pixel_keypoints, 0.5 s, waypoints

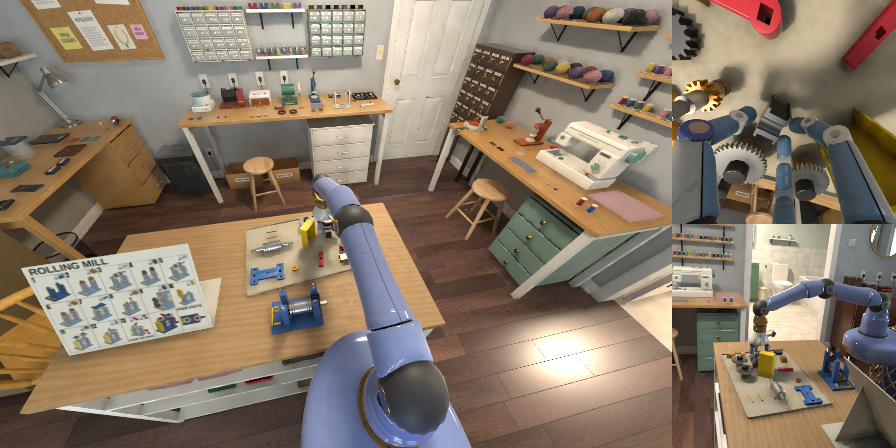R -53 25 1005, 0 69 72, -99 11 -11, 33, tips 0 -43 147, 13 7 147, -13 8 147. Base. Camera 784, 0 -70 -72

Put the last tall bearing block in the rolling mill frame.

R487478504492507503484508505t500506502i500500500m500499499 B500500500
